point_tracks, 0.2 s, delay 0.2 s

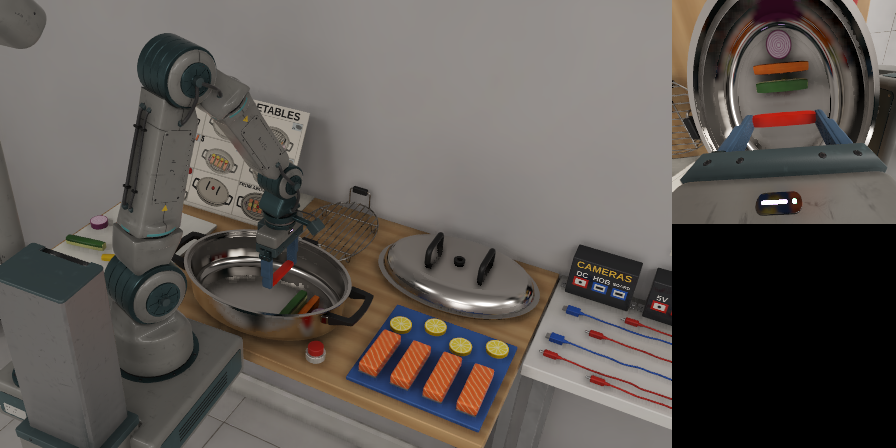R -118 96 1583, -4 83 55, -46 47 -75, 87. Base. Camera 1067, 4 -83 -56
0: (279.2, 221.3, 1.516)
1: (291.9, 256.0, 1.623)
2: (265.4, 282.6, 1.543)
base: (0.000, 0.000, 0.000)

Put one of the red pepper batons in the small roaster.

0: (278.8, 248.1, 1.554)
1: (290.9, 280.7, 1.659)
2: (265.7, 307.1, 1.581)
